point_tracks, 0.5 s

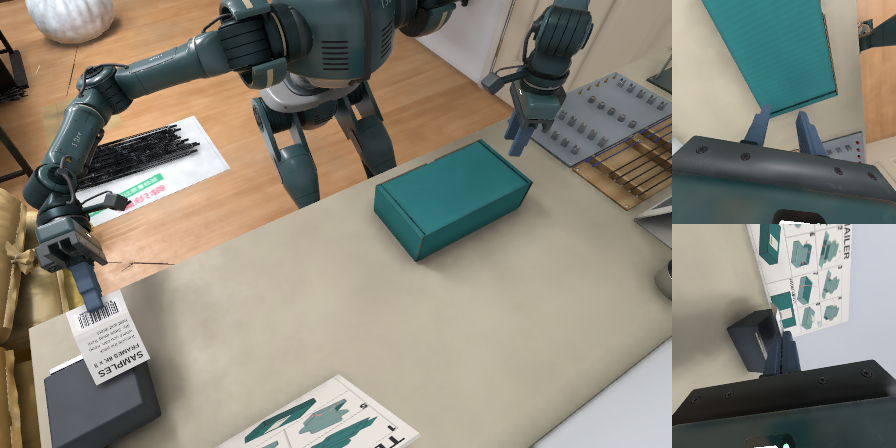R -354 116 585, 49 83 -25, 15 -36 -92, 0. L 334 -155 748, 1 61 80, 9 -79 60, 36. Base. Camera 666, -1 -61 -80
0: (68.0, 233.5, 0.615)
1: (96.9, 303.5, 0.594)
2: (91.4, 301.0, 0.576)
10: (537.8, 84.2, 0.652)
11: (510.1, 130.8, 0.765)
12: (515.6, 150.9, 0.731)
base: (0.000, 0.000, 0.000)

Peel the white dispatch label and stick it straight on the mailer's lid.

0: (132.6, 180.7, 0.618)
1: (166.4, 250.5, 0.618)
2: (164.0, 248.6, 0.599)
10: (537.7, 84.0, 0.652)
11: (510.1, 130.7, 0.764)
12: (515.7, 150.8, 0.730)
